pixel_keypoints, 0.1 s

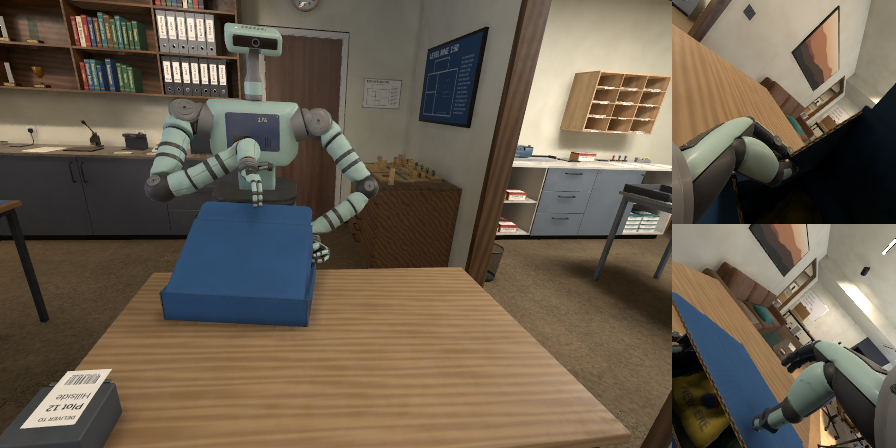R -243 -61 984, 5 100 7, 34 5 -94, 70, tips 13 -2 105, 18 80 105, 4 80 105. L -73 107 1010, -36 27 -89, -91 -31 27, 0, tips 14 -31 104, 21 -40 105, 4 -37 102. Base. Camera 566, 5 -94 -35

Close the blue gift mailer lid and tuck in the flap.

R419415514420473513423473515t500500500i500500500 L490530500473547500479551500t502482492i495511495m500500500 B500500500
